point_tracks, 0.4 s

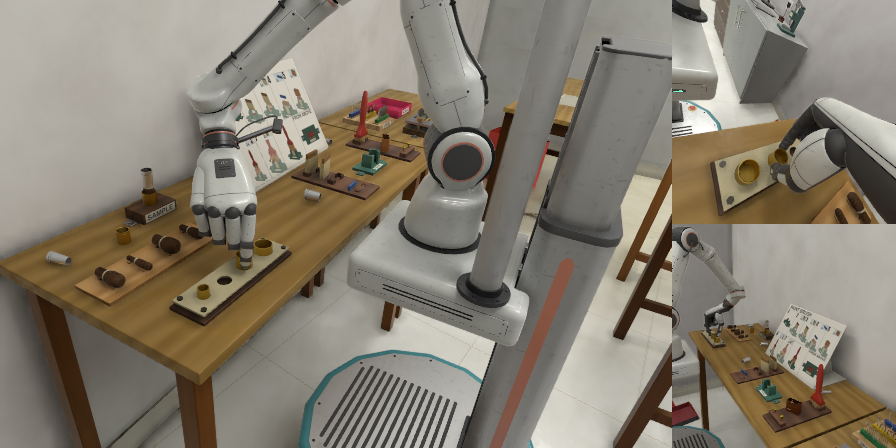R -174 53 865, -1 88 48, 25 47 -85, 13, tips 21 42 176, 22 89 178, 9 63 89, -14 60 80, -31 59 73. Base. Camera 535, 8 -87 -49
0: (237.4, 193.3, 0.808)
1: (242.2, 246.6, 0.880)
2: (243.7, 255.8, 0.851)
3: (0.021, 0.042, 0.176)
4: (0.022, 0.089, 0.178)
5: (0.009, 0.063, 0.089)
6: (-0.014, 0.060, 0.080)
7: (-0.031, 0.059, 0.073)
base: (0.000, 0.000, 0.000)

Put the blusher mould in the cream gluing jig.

0: (236.5, 197.9, 0.812)
1: (242.0, 252.3, 0.878)
2: (242.8, 257.9, 0.861)
3: (0.022, 0.051, 0.174)
4: (0.023, 0.080, 0.176)
6: (-0.015, 0.061, 0.079)
7: (-0.030, 0.059, 0.073)
